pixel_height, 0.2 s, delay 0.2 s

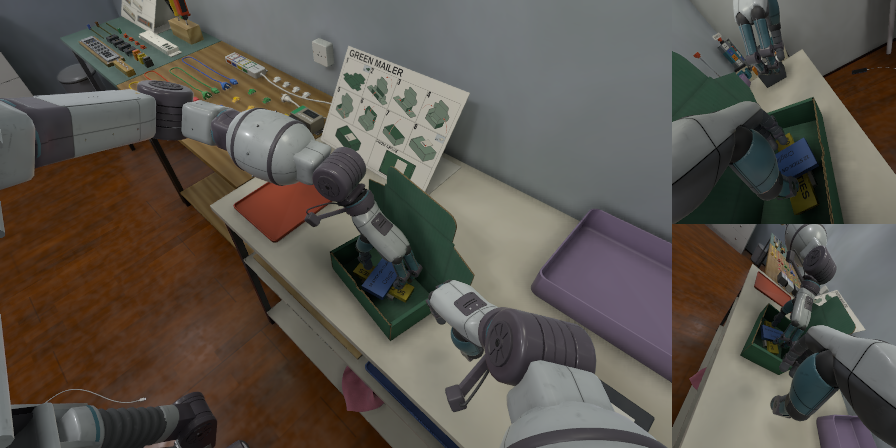R 162 634 290, 17 98 12, -37 -4 93, 46, tips 21 25 153, 30 91 155, 6 91 155. L 54 718 475, 0 100 0, -82 0 57, 61, tips 21 -17 153, 30 -99 155, 6 -99 154. Base. Camera 778, -6 75 65, 100 7 0

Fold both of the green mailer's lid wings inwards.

R455331144500500500499t500500500i500501500m500500500 L358252118506506494489t500494500i500505500m500506500 B500500500
